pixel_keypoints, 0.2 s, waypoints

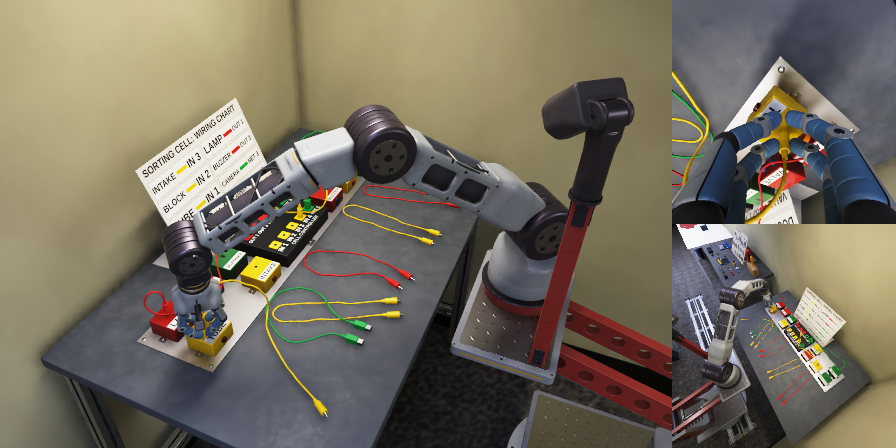R -276 209 1168, -7 66 75, -96 16 -23, 2, tips 18 -9 146, 18 9 147, -18 13 147, -18 -12 147. Base. Camera 930, -2 -80 -60

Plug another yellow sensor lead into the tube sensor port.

R360599501371648500364650502t500504500i500495500m500498499r500501499 B500500500
